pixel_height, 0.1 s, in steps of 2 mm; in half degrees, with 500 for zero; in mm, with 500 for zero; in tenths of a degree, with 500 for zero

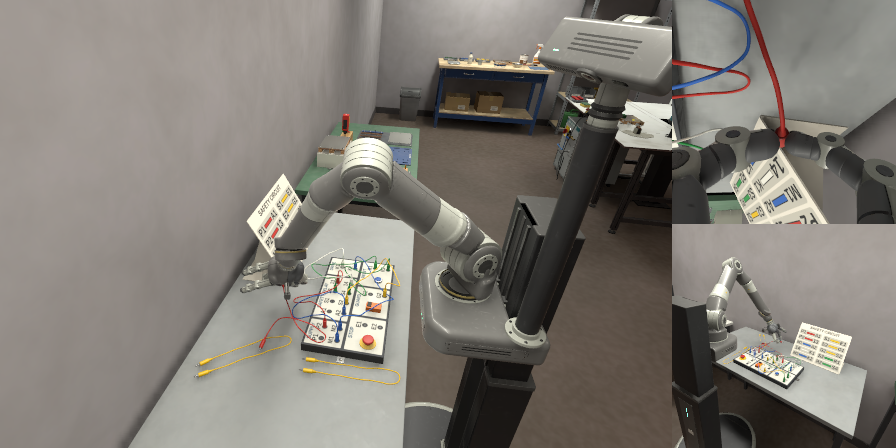R -158 879 1067, -17 86 48, -98 -12 -13, 4, tips 0 -16 159, 30 126 155, 0 11 162, -30 126 155. Base. Camera 1844, 1 51 86, 100 -2 0

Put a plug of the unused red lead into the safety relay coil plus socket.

R280275502486498496496t500513492i500500500m500479486r500501499 B500500500
